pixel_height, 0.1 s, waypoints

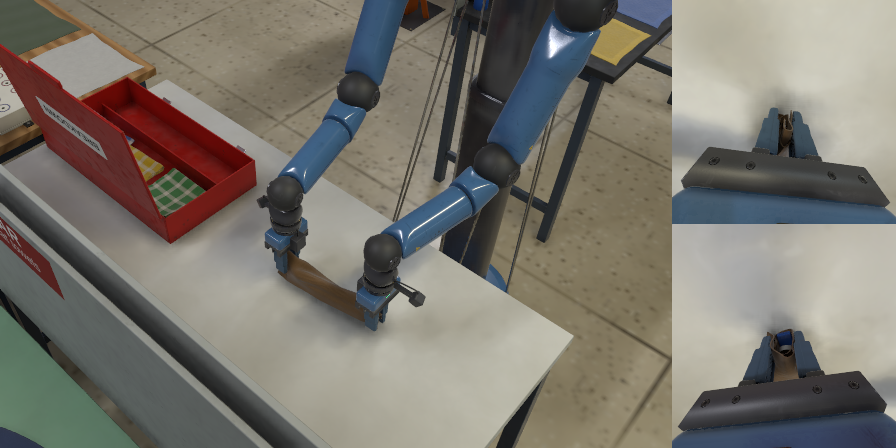R -81 1272 1093, 0 100 0, 65 0 76, 30. L 119 1272 929, 0 100 0, -64 0 -77, 19. Base. Camera 1305, 2 72 69, 100 -3 0

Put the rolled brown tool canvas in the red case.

R287257046500500500491 L375315046500500500491 B500500500
